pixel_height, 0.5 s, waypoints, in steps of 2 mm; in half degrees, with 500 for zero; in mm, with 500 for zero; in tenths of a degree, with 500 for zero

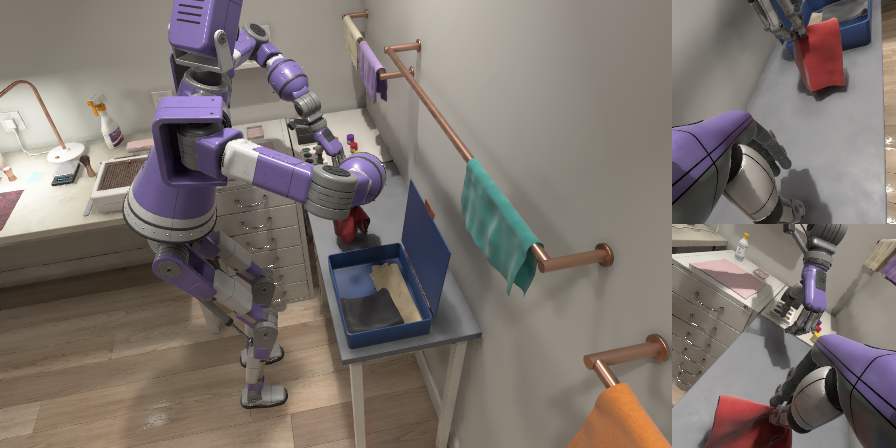R -8 883 1123, -7 100 5, -17 -6 98, 0, tips 15 38 125, 22 51 126, 3 52 126, -12 47 122. L -85 920 1357, -11 99 8, -78 -13 61, 36, tips 15 -21 125, 21 -72 125, 4 -72 125, -12 -73 122. Base. Camera 1757, -4 65 76, 100 6 0

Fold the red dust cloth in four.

R357213427509500501500t500514495i498493498m500496498r500501500 L327167419t500500500i500500500 B500500500
